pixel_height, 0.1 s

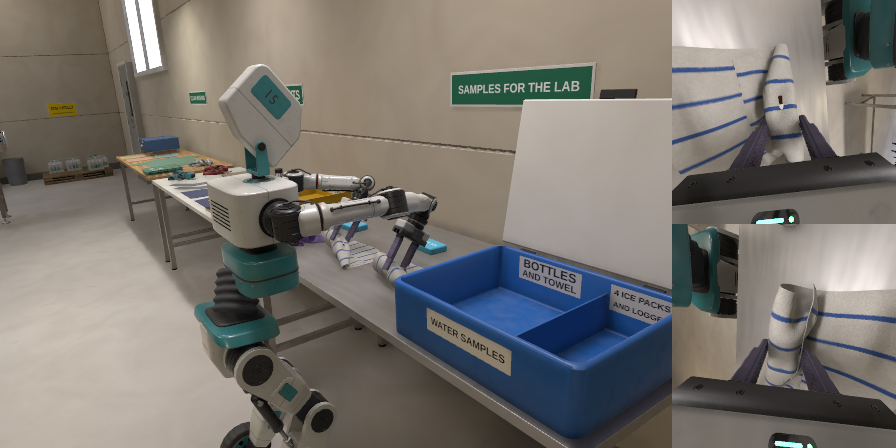R 155 634 1565, -50 82 -28, 71 58 41, 57. L -29 617 1874, -50 82 -29, -71 -58 -41, 56. Base. Camera 687, -2 28 96, 100 7 0

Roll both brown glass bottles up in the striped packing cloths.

R393268054496500507494 L339238074497500507494 B500500500
